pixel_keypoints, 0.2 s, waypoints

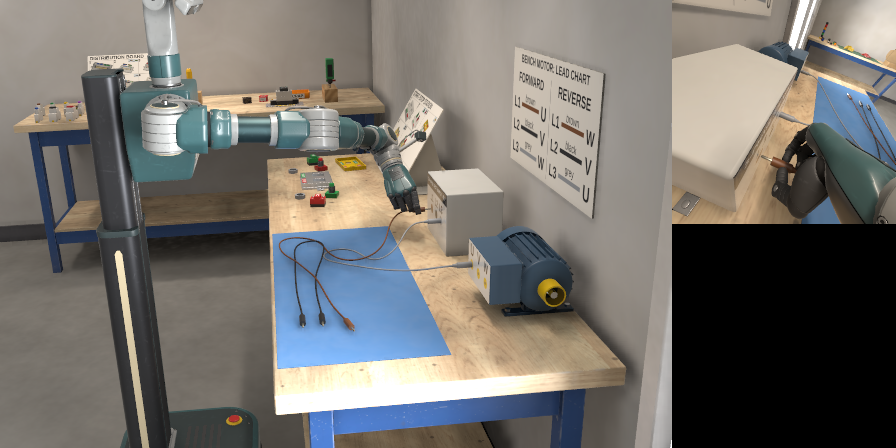R 214 -26 1931, 37 87 32, 7 32 -95, 1, tips 19 35 106, 19 57 107, 7 45 63, -10 43 56, -22 42 51. Base. Camera 1502, -4 -94 -33

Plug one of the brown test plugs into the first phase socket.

R565423500580482498582484502t501506497i501494497m500500500r500500500l501499500 B500500500
